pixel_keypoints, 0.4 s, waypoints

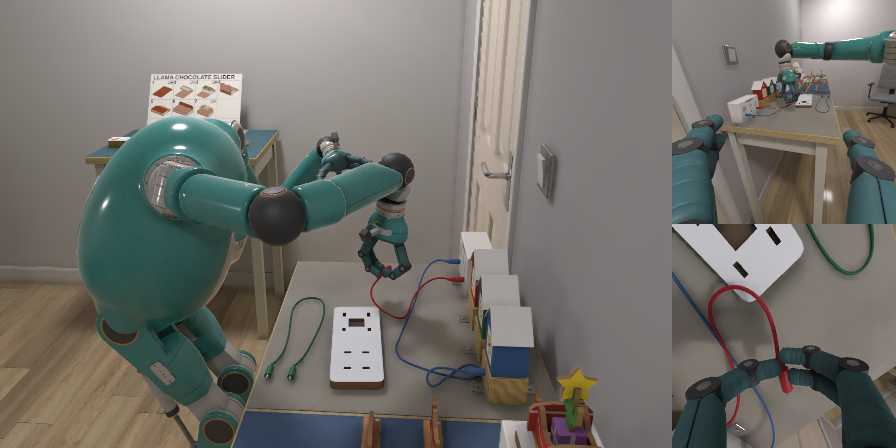R 96 108 1276, -8 90 43, -76 -34 55, 1, tips 0 -11 129, 12 3 131, -12 11 130. L 28 -132 1635, 22 42 -88, -97 21 -14, 126, tips 0 75 145, 12 -74 147, -12 -74 147. Base. Camera 623, -2 -93 -37

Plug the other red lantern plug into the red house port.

R574521455570596470568589470t500519487i500484488m500484491 L500404500 B500500500
